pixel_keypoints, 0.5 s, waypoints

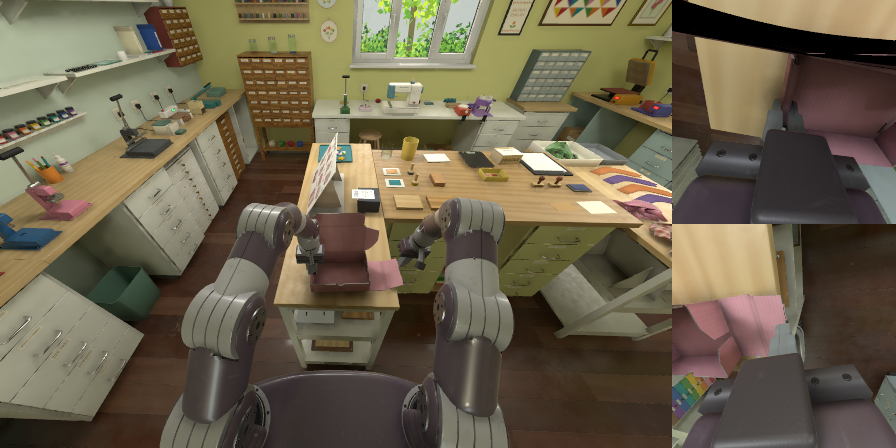R 254 147 861, -20 62 76, 98 12 16, 0. L -90 174 852, 0 71 70, 100 -1 2, 10. Base. Camera 769, 0 -72 -70

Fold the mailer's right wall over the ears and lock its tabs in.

R583539547565565535570566536 L473541511478570509474571509
